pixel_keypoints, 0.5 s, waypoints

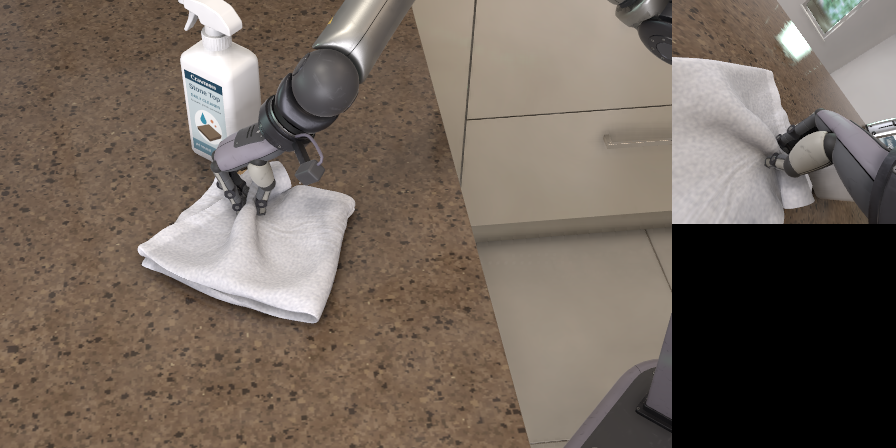R -106 -21 1291, 1 72 69, -99 -10 13, 6, tips 11 22 105, 18 41 105, 2 41 106, -11 39 102. Camera 891, -1 -73 -69

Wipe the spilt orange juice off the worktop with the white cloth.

R432368490446491491429489491t507545477i496476486m503486492r501495497
